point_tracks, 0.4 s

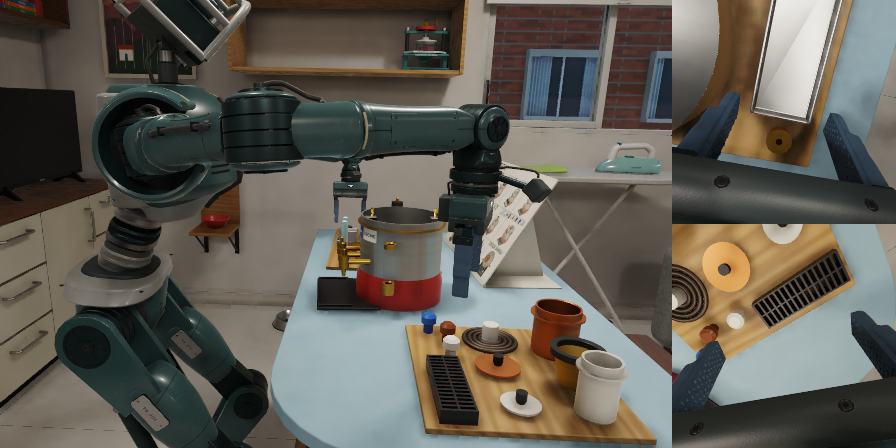R 189 73 720, -2 97 23, -38 20 -90, 110. L 44 -15 1630, -4 100 -5, -100 -3 7, 74. Base. Camera 428, 2 -97 -24
0: (472.9, 191.4, 0.692)
1: (472.1, 261.5, 0.778)
2: (458.9, 288.1, 0.661)
10: (349.8, 181.8, 1.636)
11: (334.1, 217.8, 1.634)
12: (362.9, 218.8, 1.627)
base: (0.000, 0.000, 0.000)

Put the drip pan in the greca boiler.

0: (472.2, 191.3, 0.694)
1: (471.4, 261.2, 0.779)
2: (458.1, 287.8, 0.662)
10: (349.7, 182.8, 1.638)
11: (334.1, 218.9, 1.635)
12: (362.8, 219.8, 1.628)
